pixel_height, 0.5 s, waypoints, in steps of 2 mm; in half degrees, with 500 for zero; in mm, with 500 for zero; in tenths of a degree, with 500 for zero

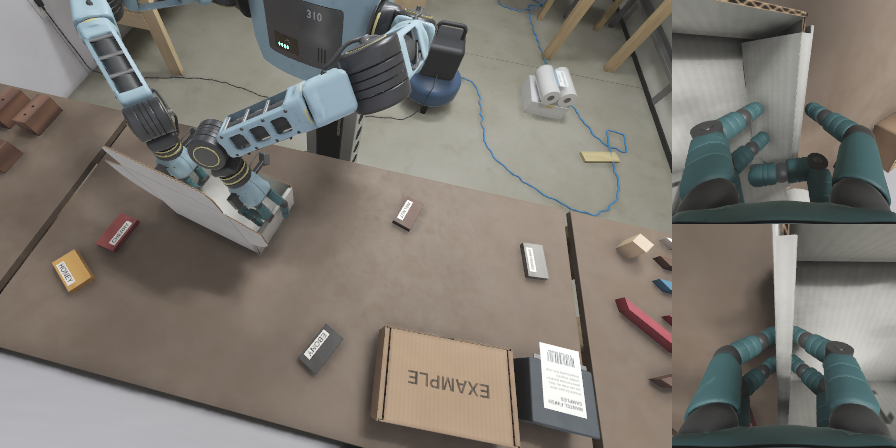R -330 662 431, 0 100 -1, 91 0 -42, 5, tips 19 -10 130, 19 11 132, -19 10 131, -19 -11 130. L -117 632 330, 37 91 -18, 83 -41 -38, 43, tips 19 29 131, 19 -30 131, -19 -24 130, -19 -21 84. Base. Camera 1489, 5 89 45, 100 -6 0

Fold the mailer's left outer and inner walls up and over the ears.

R191185412500500500495t500505498i500493498m500492497r500509497 L277219429492500480501t500500500i500500500m500497501r500500500 B500500500
